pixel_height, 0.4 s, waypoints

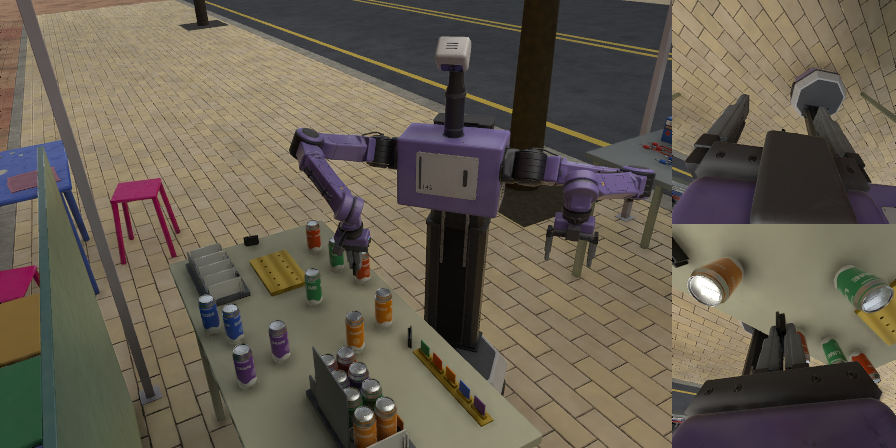R 7 885 1320, 6 98 18, -96 1 27, 10. L 578 826 1212, 0 100 0, -92 0 40, 94. Base. Camera 1057, -3 49 87, 100 6 0

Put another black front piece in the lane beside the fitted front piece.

R312254171501586500490 L567257230500500500500 B500500500
